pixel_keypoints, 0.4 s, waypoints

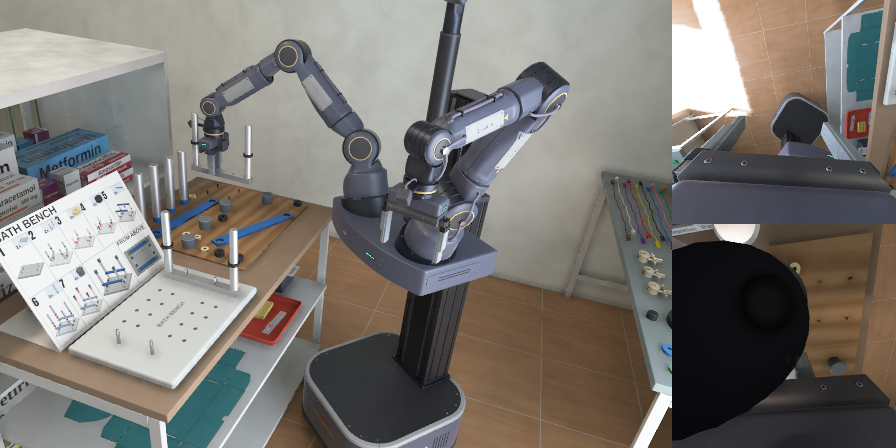R -410 -184 1833, -9 88 48, 37 -41 83, 24. L 152 45 1111, -8 88 47, -82 -32 46, 110. Base. Camera 1618, 8 -88 -47

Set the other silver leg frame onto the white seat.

R377349437376405444380402433 L582452500546515500602548500 B500500500
